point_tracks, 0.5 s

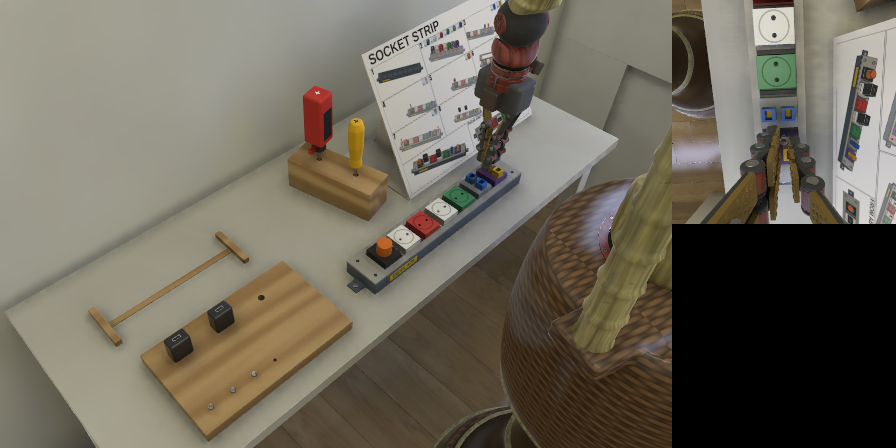R 292 -134 1217, -3 70 71, -68 -54 50, 8. Base. Camera 879, 0 -69 -72
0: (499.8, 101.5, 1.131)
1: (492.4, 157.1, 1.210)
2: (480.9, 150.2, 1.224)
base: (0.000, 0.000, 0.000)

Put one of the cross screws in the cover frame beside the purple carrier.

0: (511.9, 97.8, 1.199)
1: (503.1, 149.5, 1.280)
2: (495.1, 144.8, 1.290)
